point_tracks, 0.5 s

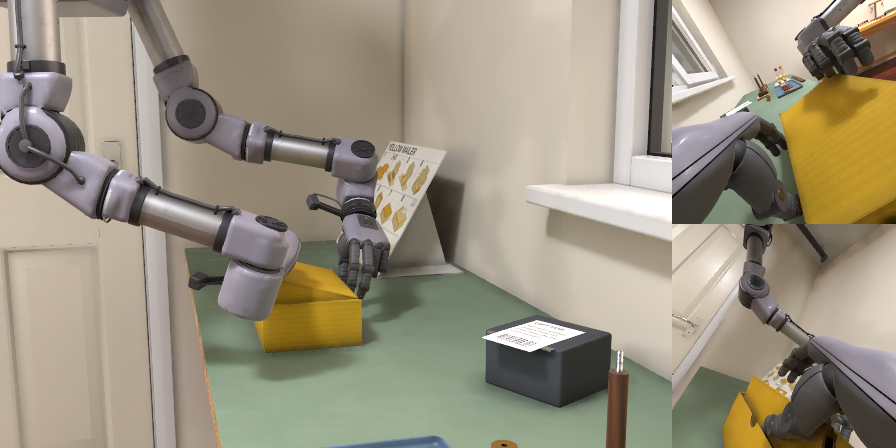R -116 67 1256, -4 40 91, 20 -89 40, 53, tips 14 13 124, 24 80 125, 5 80 126, -11 40 66, -27 37 60. L 22 111 1341, -16 98 -11, -28 6 96, 62, tips 15 -8 124, 24 -86 125, 5 -85 125, -11 -40 66, -27 -38 59. Base. Camera 1180, -1 -99 -16
0: (259.3, 235.9, 1.146)
1: (257.4, 285.9, 1.241)
2: (268.0, 244.2, 1.270)
3: (0.014, 0.013, 0.124)
4: (0.024, 0.080, 0.125)
5: (0.005, 0.080, 0.126)
6: (-0.011, 0.040, 0.066)
7: (-0.027, 0.037, 0.060)
10: (358.7, 219.0, 1.353)
11: (341.1, 287.4, 1.380)
12: (355.3, 288.4, 1.301)
13: (0.015, -0.008, 0.124)
14: (0.024, -0.086, 0.125)
15: (0.005, -0.085, 0.125)
16: (-0.011, -0.040, 0.066)
17: (-0.027, -0.038, 0.059)
base: (0.000, 0.000, 0.000)

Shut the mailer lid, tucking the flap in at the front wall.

0: (266.6, 224.3, 1.165)
1: (257.2, 285.8, 1.241)
2: (276.5, 250.8, 1.283)
3: (0.011, 0.012, 0.124)
4: (0.023, 0.080, 0.126)
10: (357.9, 219.5, 1.352)
11: (340.0, 288.0, 1.380)
12: (354.1, 288.9, 1.299)
14: (0.024, -0.088, 0.125)
15: (0.005, -0.086, 0.125)
16: (-0.011, -0.040, 0.065)
